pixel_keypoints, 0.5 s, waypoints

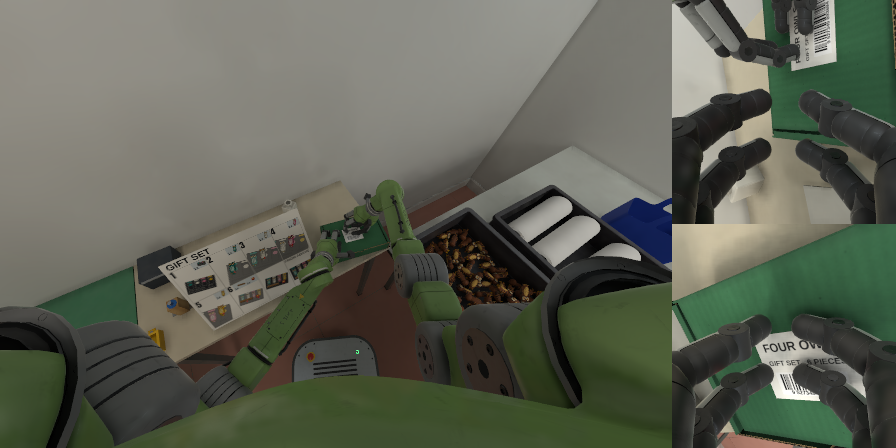R 61 16 916, -45 45 77, 89 27 37, 12, tips 18 -15 146, 18 13 145, -18 13 146, -18 -15 146. L -8 57 818, 18 -33 92, 10 94 32, 16, tips 19 16 147, 18 -16 146, -18 -16 147, -18 16 147. Base. Head -5 58. Camera 1658, 0 -53 -85

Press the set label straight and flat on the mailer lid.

R531483484509502482519507488t500500500i500505503m500505501r500500500 L490543503497527501496517505t500500500i500500500m500500500r500500500 B500500500
